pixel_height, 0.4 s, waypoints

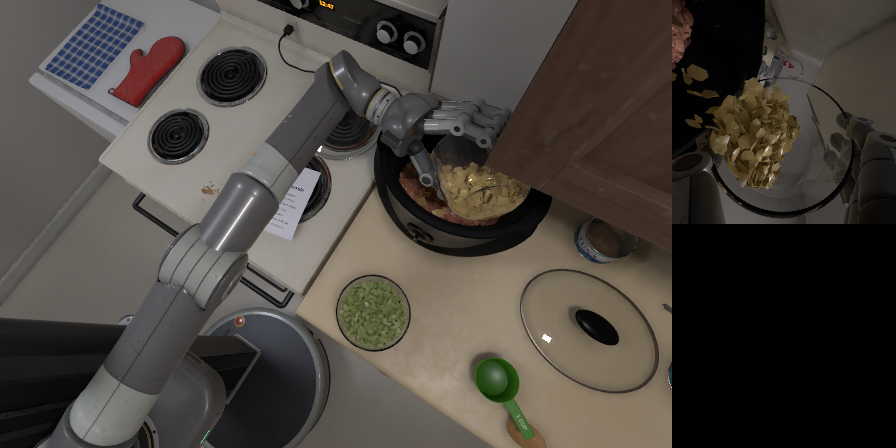R 166 558 274, 79 10 -61, 29 -93 23, 135, tips 0 -83 177, 30 79 180, 0 75 178, -30 71 178. Camera 879, -11 94 31, 99 12 0

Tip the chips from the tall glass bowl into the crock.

R474157328478498498484t500524504i500491502m500485501r500485501
